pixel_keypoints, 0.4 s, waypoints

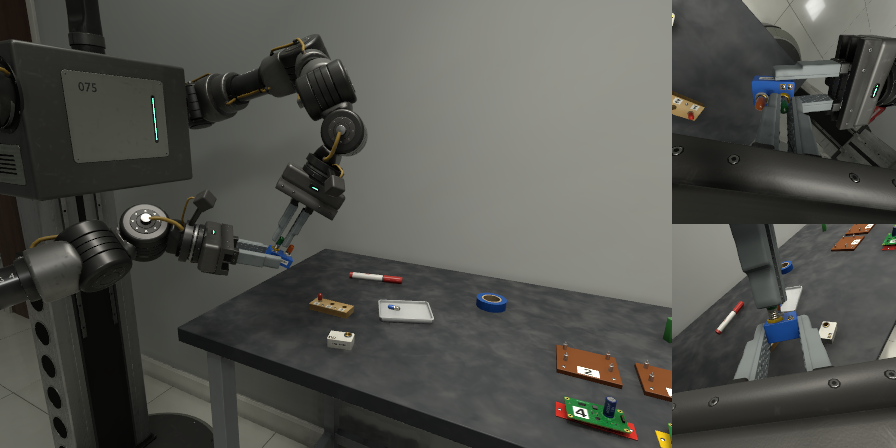R -113 58 696, 92 21 34, 26 35 -90, 29. L -94 23 692, -52 83 17, -85 -49 -21, 9. Camera 1206, 1 -97 -24

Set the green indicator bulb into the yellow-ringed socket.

R366527501435543483436550520 L481430503442511516449522489
